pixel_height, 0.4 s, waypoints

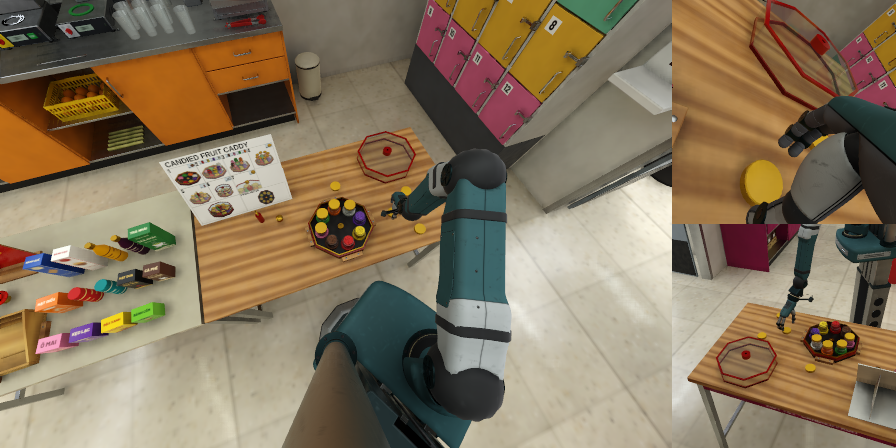R 255 880 466, -1 100 -1, 12 1 99, 66, tips 15 7 124, 21 87 125, 4 87 125. Base. Head 40 66. Camera 927, 0 91 41, 100 0 0

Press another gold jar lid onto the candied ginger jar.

R393209035500500500501t500500500i500500500m500500500 B500500500
